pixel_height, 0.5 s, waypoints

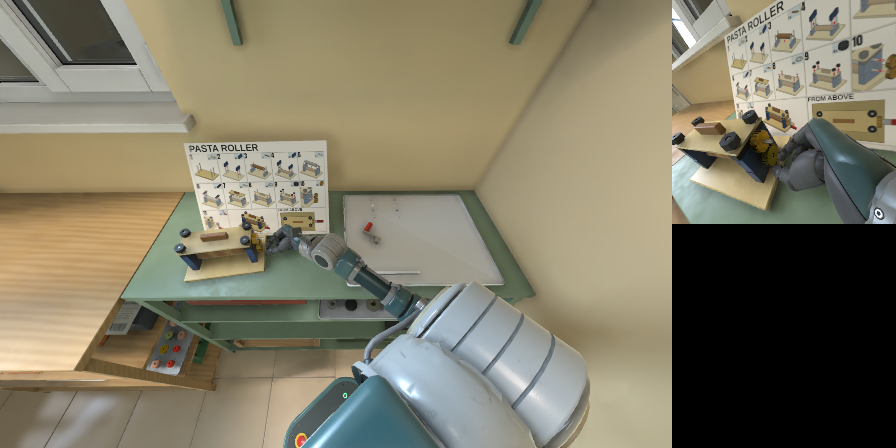R -203 570 381, -83 54 -14, -17 0 99, 0, tips 15 36 125, 16 58 126, 6 43 74, -10 40 66, -21 39 59. Base. Head -39 50. Camera 619, 0 77 64, 100 0 0

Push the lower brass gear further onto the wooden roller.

R264247051t500500500i500500500m500500500r500500500l500500500 B500500500
